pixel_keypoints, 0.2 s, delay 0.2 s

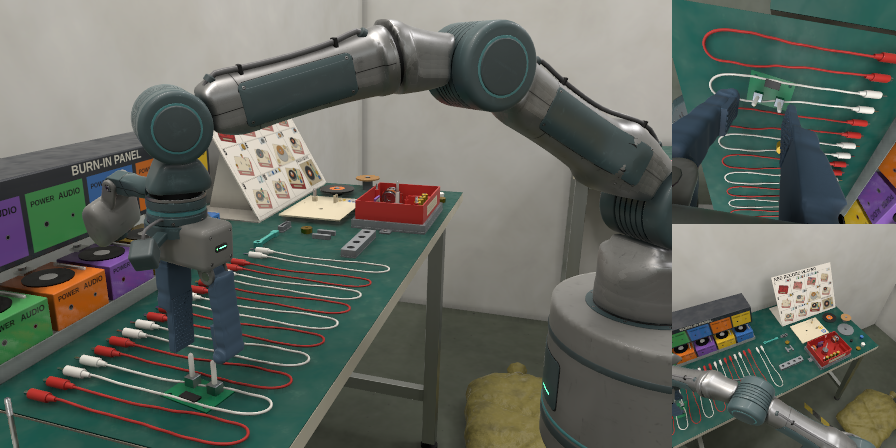R -174 132 688, -2 95 31, -87 -17 47, 54. Base. Camera 382, -1 -96 -29

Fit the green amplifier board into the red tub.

R347555508377711508329684507
